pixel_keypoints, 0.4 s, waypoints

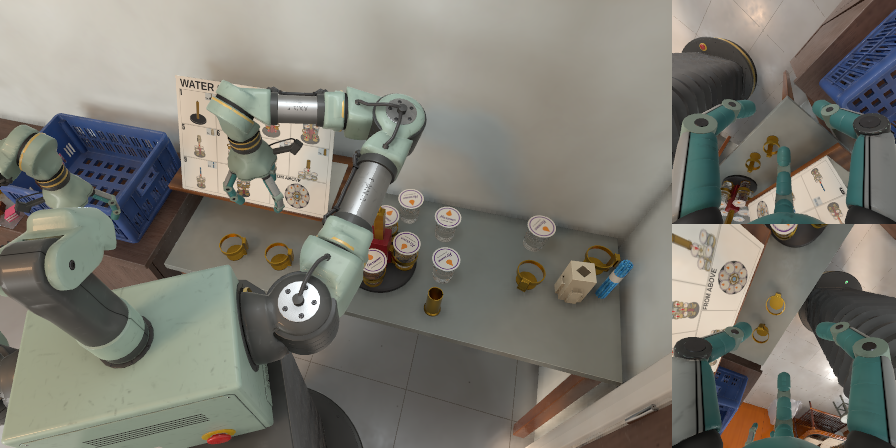R -156 -64 976, 7 57 82, -30 79 -53, 82, tips 0 -49 147, 42 25 147, -42 24 147. L -558 -3 1054, 8 57 82, -82 -43 38, 73, tips 0 45 147, 38 -22 146, -39 -22 147. Base. Camera 1859, -7 -57 -82

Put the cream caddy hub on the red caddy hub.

R415393504436424505417481502t500500500i500500500m500500500 L232445503247482504273509501t500500500i500500500m500500500 B533471413
